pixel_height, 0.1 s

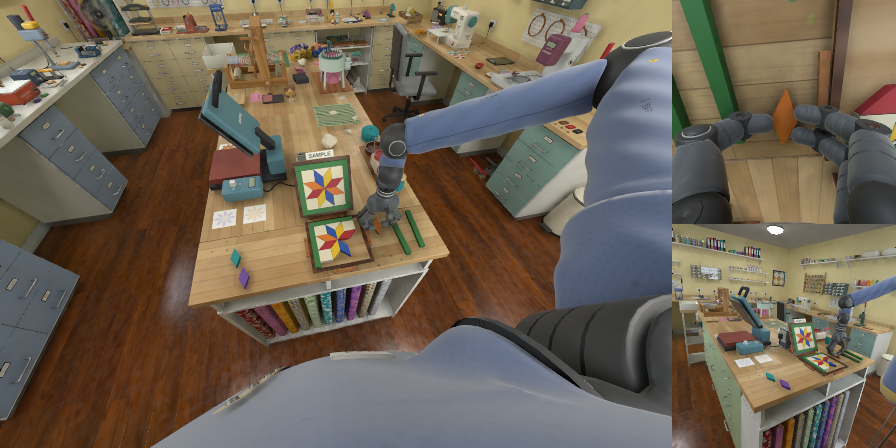R 159 699 523, 0 100 0, -100 0 -7, 22, tips 0 -24 159, 15 21 160, -15 21 160. Base. Head -12 52. Camera 711, 0 80 60, 100 0 0

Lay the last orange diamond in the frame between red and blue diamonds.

R377223024500499500485t500503499i500497499m500498499 B500500500
